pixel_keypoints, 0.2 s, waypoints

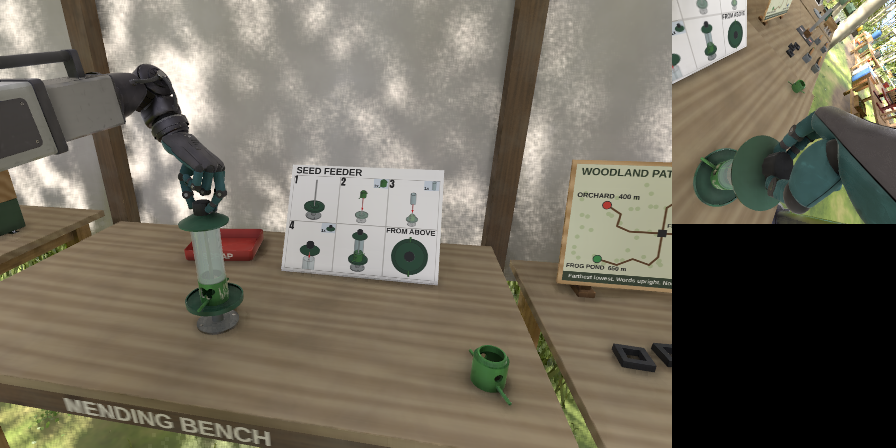R -259 -38 748, -12 96 26, 97 17 -18, 25, tips 15 25 122, 24 66 123, 6 65 122, -8 30 72, -16 31 62. Base. Camera 507, -1 -93 -36

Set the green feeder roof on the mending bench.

R366375511360468491376468514t501522493i499490497m499492496r500499496l500499497 B500500500
